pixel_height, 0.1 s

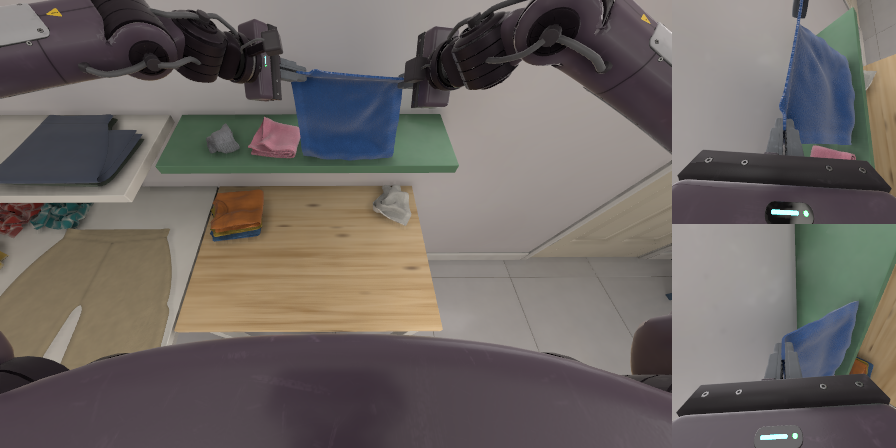R 141 276 515, -25 58 77, 0 80 -60, 3. L -75 267 525, 58 49 65, 0 80 -60, 3. Base. Head 0 58. Camera 837, 0 85 53, 100 0 0

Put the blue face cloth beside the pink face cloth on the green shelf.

R401084543498500500497 L300077552499500500497 B500500500
